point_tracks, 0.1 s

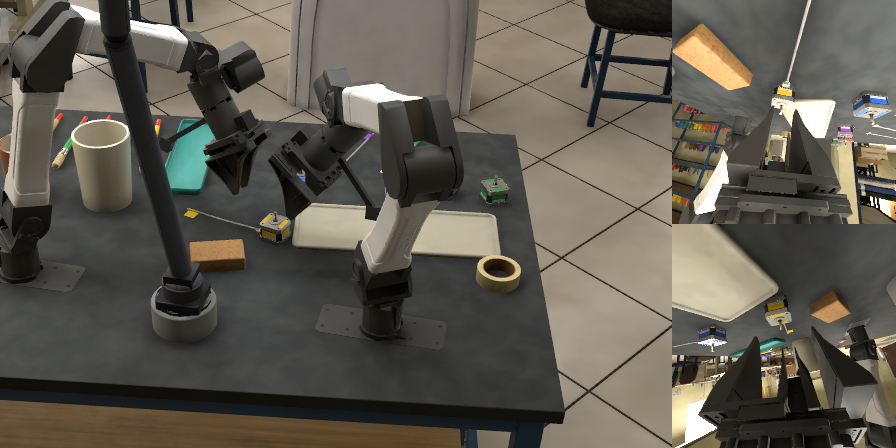R -57 -32 1730, -60 50 62, -43 45 -78, 68. L -170 -67 1781, 44 86 26, 46 -47 76, 26. Camera 1050, 3 -82 -57
0: (344.8, 165.8, 1.655)
1: (312.9, 192.9, 1.764)
2: (289.0, 215.9, 1.695)
10: (203.5, 122.3, 1.749)
11: (243.5, 178.1, 1.798)
12: (229.5, 189.7, 1.763)

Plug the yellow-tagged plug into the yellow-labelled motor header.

done
